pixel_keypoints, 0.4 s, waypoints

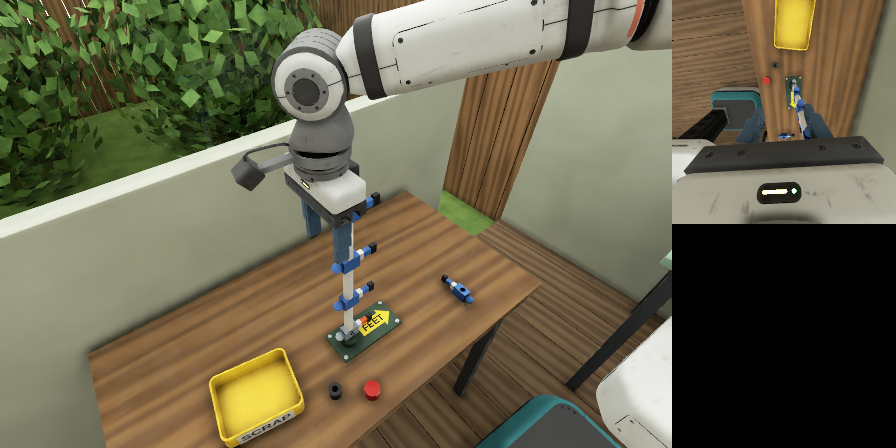R -12 22 492, 3 73 68, -59 -53 61, 57. Camera 751, -3 -73 -68

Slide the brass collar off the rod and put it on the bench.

R505298500525445500491408500
